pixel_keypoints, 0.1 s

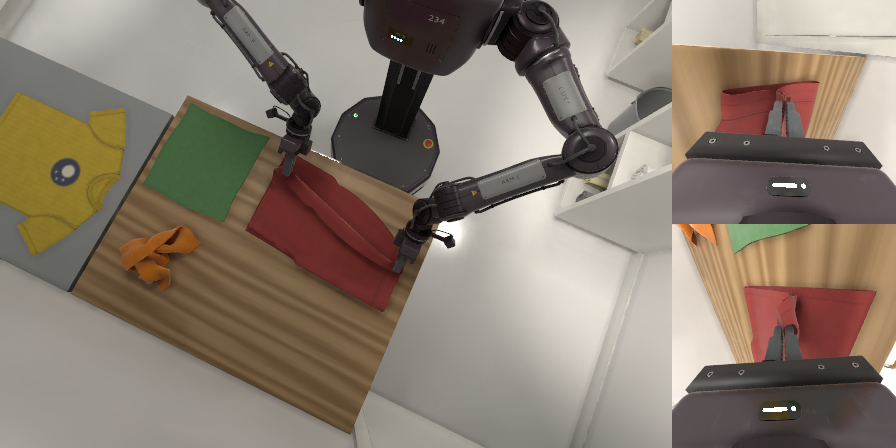R -140 -155 1136, -29 74 60, 31 -52 79, 4. L 175 121 1106, -28 73 62, -31 54 -78, 6. Base. Camera 2011, 0 -19 -98

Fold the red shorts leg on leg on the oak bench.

R464360523453416521456412515 L579512514561563506562553513 B500500500
